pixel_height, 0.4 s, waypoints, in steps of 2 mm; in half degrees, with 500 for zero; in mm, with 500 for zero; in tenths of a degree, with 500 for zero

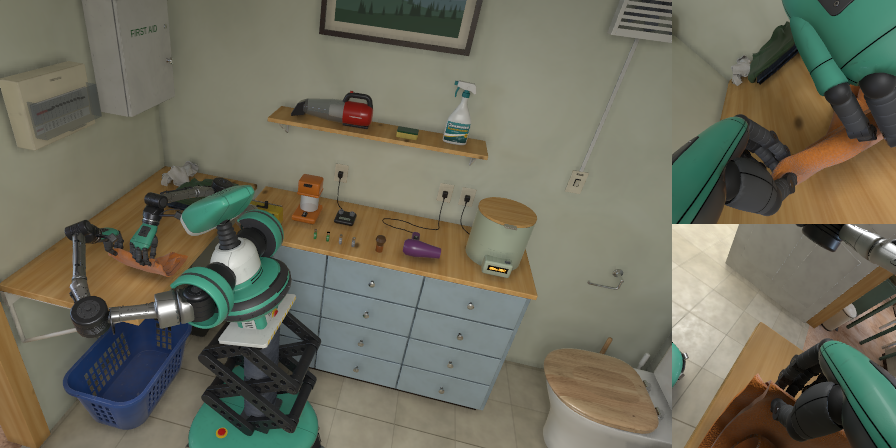R -576 1035 1327, 1 100 7, -27 7 -96, 5, tips 16 40 122, 21 61 125, 4 61 125, -13 58 122, -28 58 109. L -714 1036 1359, 2 99 16, -18 16 -97, 2, tips 17 -43 121, 22 -61 125, 4 -59 125, -13 -56 122, -28 -58 109. Base. Camera 2011, 5 52 85, 99 -10 0

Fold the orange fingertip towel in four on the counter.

R150245513497500500495t501514494i499489496m501497499r500499500l500500500 L115237512501500500498t500487495i499514496m501505498r500501500l500500500 B500500500
